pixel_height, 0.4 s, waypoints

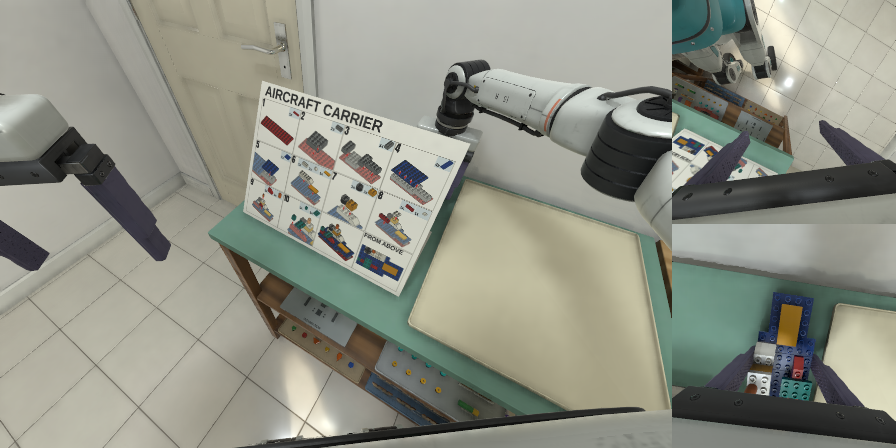R 240 465 514, 0 100 0, 86 0 -51, 95. L -274 253 169, 0 100 0, -100 0 -9, 128. Base. Camera 496, 0 77 64, 100 0 0

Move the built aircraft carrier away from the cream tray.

R428186030500500500523 L095251244 B500500500
